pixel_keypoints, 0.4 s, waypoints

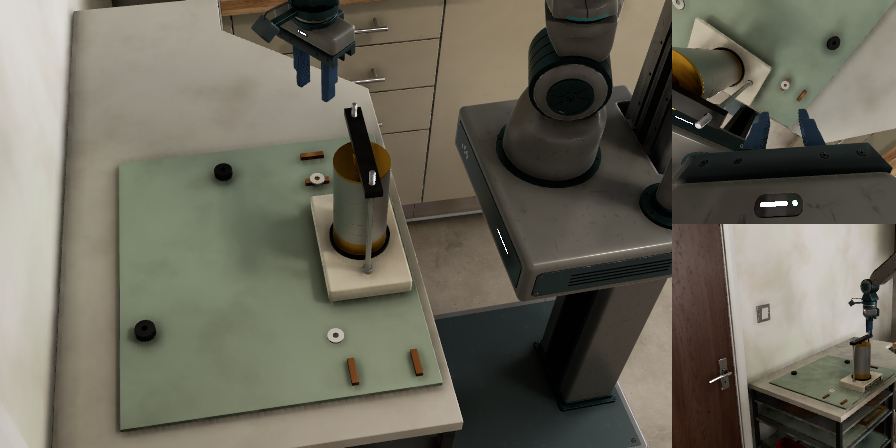R -30 -205 1268, 0 65 76, -75 -51 43, 39. Base. Camera 1059, 0 -65 -76

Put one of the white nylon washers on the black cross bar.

R477266559486375551472339557 B500500500
